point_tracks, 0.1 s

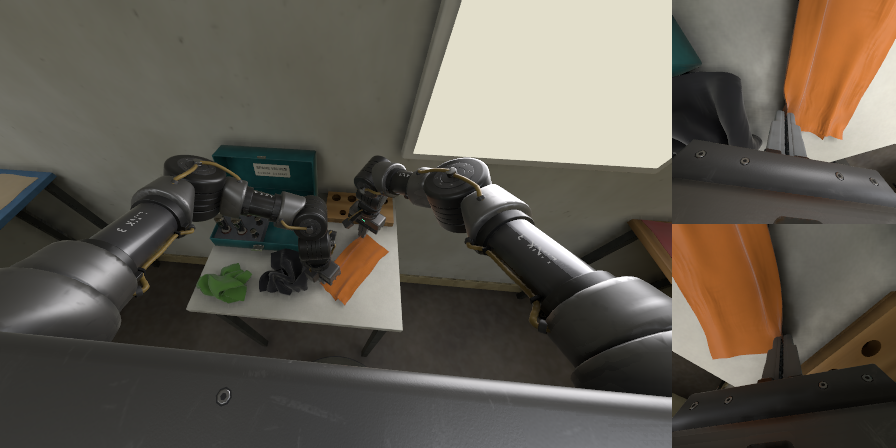R 93 33 855, -5 57 82, -79 -53 32, 2. L -40 171 759, 5 58 81, 79 48 -39, 2. Base. Head 5 55. Camera 740, 0 -57 -82
0: (366.9, 211.5, 0.756)
1: (364.1, 234.1, 0.851)
2: (358.9, 230.6, 0.858)
10: (318.0, 260.4, 0.661)
11: (325.0, 280.0, 0.755)
12: (319.6, 275.9, 0.763)
base: (0.000, 0.000, 0.000)
head: (0.086, 0.959)

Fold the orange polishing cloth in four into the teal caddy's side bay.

0: (367.1, 211.4, 0.758)
1: (364.0, 233.8, 0.853)
2: (359.3, 230.7, 0.860)
10: (318.1, 260.6, 0.662)
11: (324.7, 279.9, 0.756)
12: (319.7, 276.3, 0.764)
head: (0.087, 0.959)
